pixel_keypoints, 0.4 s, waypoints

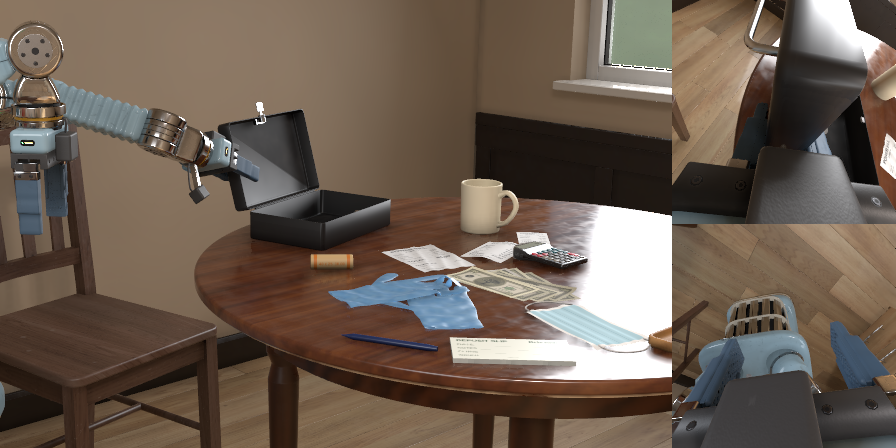R -393 -11 1448, -1 97 24, -7 24 -97, 94. L -175 -94 2043, 58 29 77, 81 -12 -57, 35. Camera 508, 1 -97 -24

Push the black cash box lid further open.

R205355500223473500195502500 L357387520408420517401421509
